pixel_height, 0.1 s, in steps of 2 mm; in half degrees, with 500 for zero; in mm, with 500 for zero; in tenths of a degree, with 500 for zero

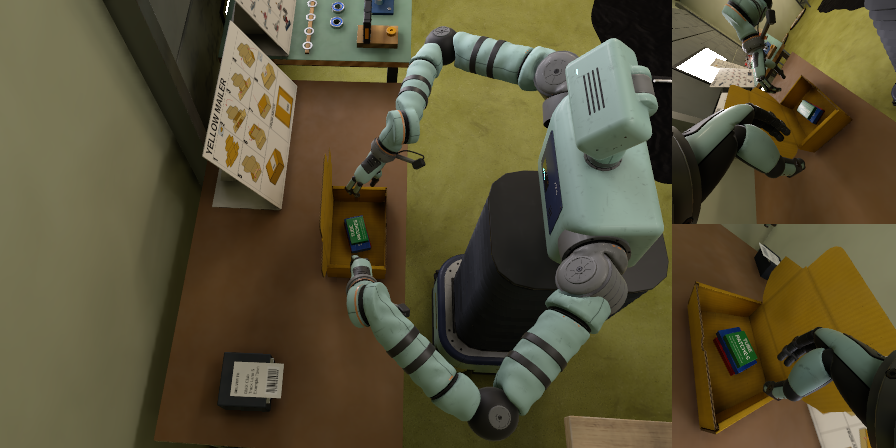R 21 1218 669, -6 100 3, -83 -3 -55, 35, tips 13 16 104, 17 63 105, 3 64 105. L 0 1160 406, -16 99 4, 4 5 -100, 38, tips 13 -14 104, 18 -64 105, 4 -65 105. Base. Camera 2183, -4 90 43, 100 4 0

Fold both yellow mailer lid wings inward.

R367175487501482502503t500498500i500502500m500500500 L356269518500516505499t500500500i500500500m500500500 B500500500
